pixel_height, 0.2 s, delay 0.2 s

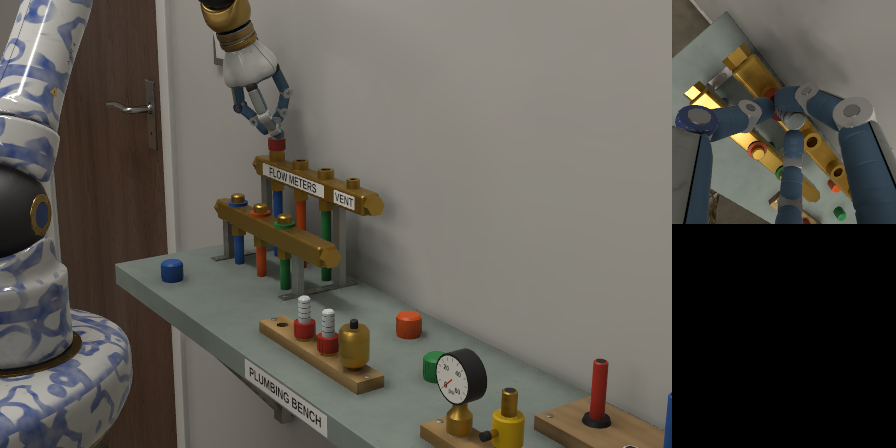R -103 317 1670, 32 92 21, 81 -15 -56, 24, tips 0 -17 144, 16 -8 142, -15 19 146. Base. Camera 541, 0 28 96, 100 0 0

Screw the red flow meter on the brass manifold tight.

R274127236490477500530t500484502i517523505m486499501 B500500500
